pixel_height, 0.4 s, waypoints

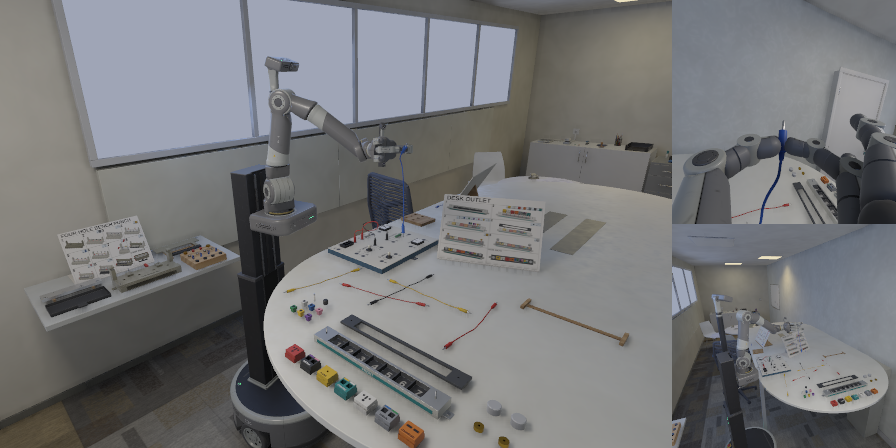R 230 257 1441, 44 -16 -88, -90 -8 -43, 4, tips 0 -16 159, 30 95 176, 0 11 161, -30 95 176. Base. Camera 798, -1 35 94, 100 2 0

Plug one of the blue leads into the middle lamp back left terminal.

R401148541500500500496t500507496i500500500m500487492r500499500 B500500500
